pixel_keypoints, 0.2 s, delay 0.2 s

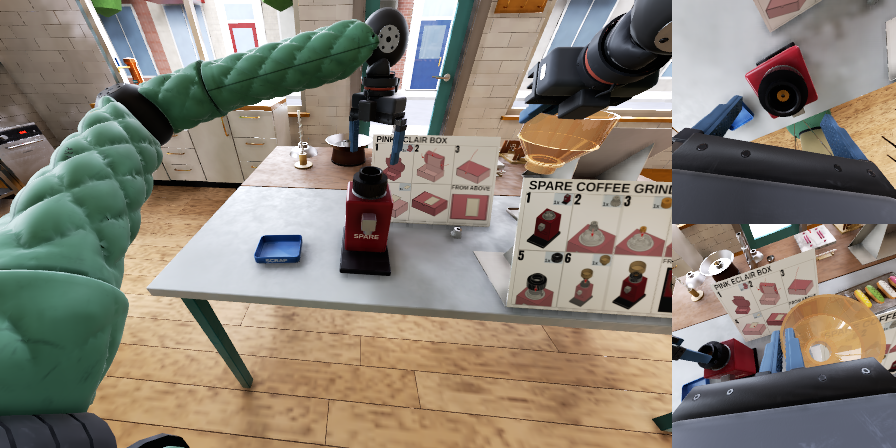R 334 -186 381, 15 1 99, 98 11 -15, 7. L 89 -172 538, 0 80 60, 71 42 -57, 110. Camera 481, 0 -80 -60

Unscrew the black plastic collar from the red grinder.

R767261499687336498701337500 L539325534552417525520395533
